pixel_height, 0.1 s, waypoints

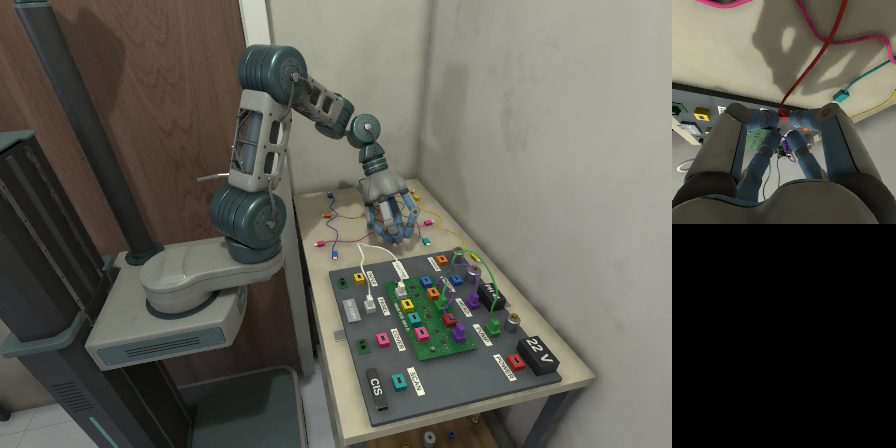R 131 497 682, 30 83 -47, 91 -40 -13, 21, tips 0 -22 157, 21 0 157, 0 18 156, -18 0 156. Base. Camera 562, -3 56 83, 100 5 0

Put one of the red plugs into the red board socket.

R401231078510463496498t500502499i496500499m500500500r500500500 B500500500
